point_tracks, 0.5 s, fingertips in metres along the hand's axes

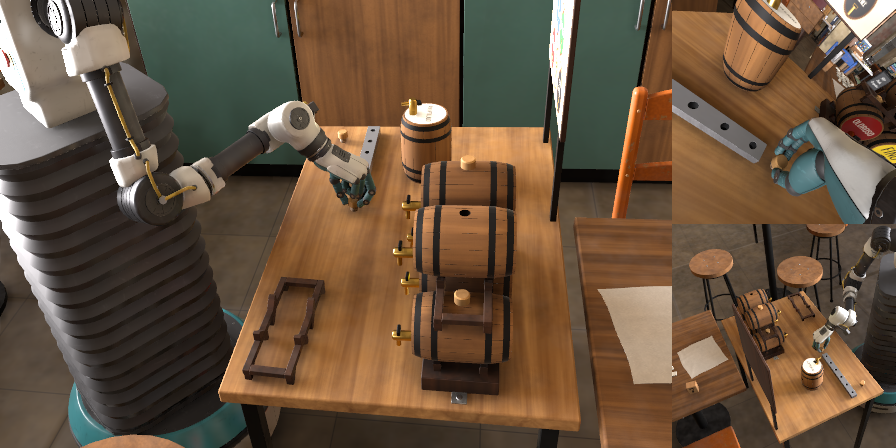R 37 -53 1532, 10 80 60, 98 2 -18, 17, tips 15 30 124, 24 62 125, 6 62 125, -10 40 59, -21 40 53. Base. Camera 918, -10 -79 -60
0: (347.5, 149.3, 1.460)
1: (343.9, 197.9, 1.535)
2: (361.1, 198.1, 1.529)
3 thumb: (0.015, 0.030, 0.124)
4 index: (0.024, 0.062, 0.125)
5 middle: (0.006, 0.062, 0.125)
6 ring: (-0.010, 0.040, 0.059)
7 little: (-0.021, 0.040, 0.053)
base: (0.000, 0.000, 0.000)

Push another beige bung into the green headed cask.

0: (360.3, 117.4, 1.433)
1: (358.2, 169.5, 1.504)
2: (368.6, 168.7, 1.504)
3 thumb: (0.016, 0.044, 0.120)
4 index: (0.023, 0.054, 0.123)
5 middle: (0.006, 0.056, 0.123)
6 ring: (-0.011, 0.042, 0.056)
7 little: (-0.022, 0.042, 0.051)
